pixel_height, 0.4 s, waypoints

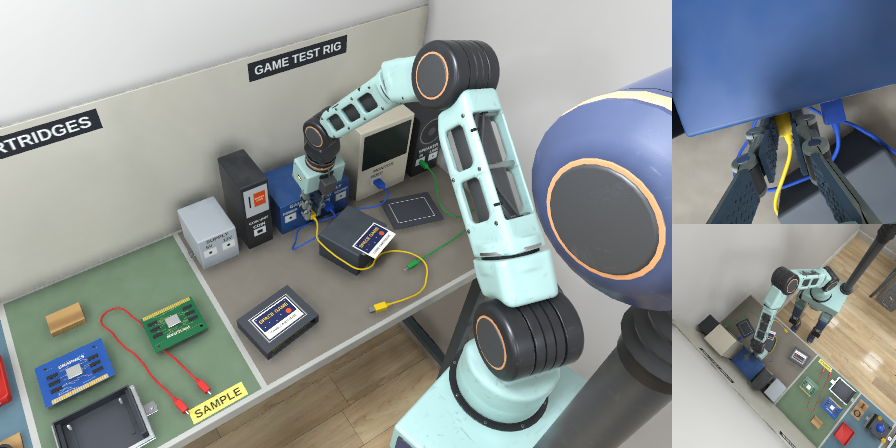R -34 897 877, -11 98 17, 84 0 54, 15. Base. Camera 965, 2 73 68, 100 -3 0

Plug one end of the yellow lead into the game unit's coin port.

R311208068501500501513 B500500500
